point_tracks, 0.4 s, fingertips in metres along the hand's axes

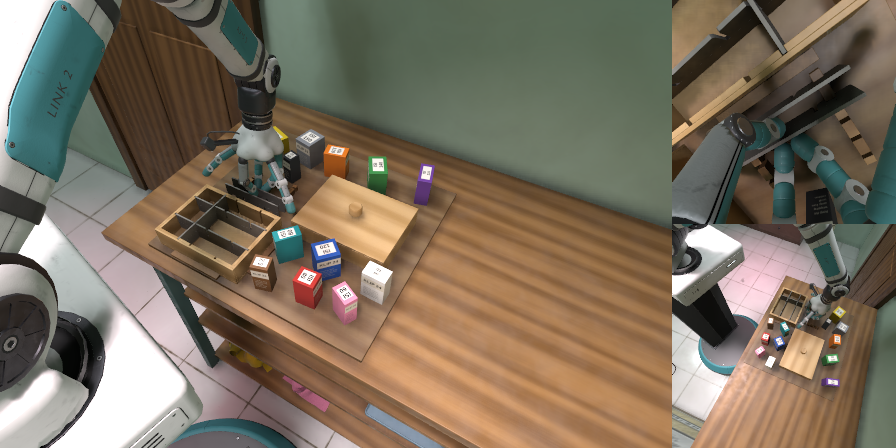R -171 -78 927, -10 79 60, 50 -48 72, 11, tips 0 -12 147, 112 -36 129, 9 11 147, -8 12 147, -112 -36 129. Base. Camera 685, -1 -67 -75
0: (256.5, 137.0, 0.855)
1: (252.5, 190.1, 0.916)
2: (261.4, 184.2, 0.938)
3 thumb: (0.000, -0.012, 0.147)
4 index: (0.112, -0.036, 0.129)
5 middle: (0.009, 0.011, 0.147)
6 ring: (-0.008, 0.012, 0.147)
7 little: (-0.112, -0.036, 0.129)
base: (0.000, 0.000, 0.000)

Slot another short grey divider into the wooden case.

0: (256.6, 137.3, 0.856)
1: (253.2, 190.1, 0.918)
2: (261.1, 184.7, 0.938)
3 thumb: (0.000, -0.008, 0.146)
4 index: (0.112, -0.036, 0.130)
5 middle: (0.005, 0.007, 0.144)
6 ring: (-0.004, 0.007, 0.144)
7 little: (-0.112, -0.036, 0.130)
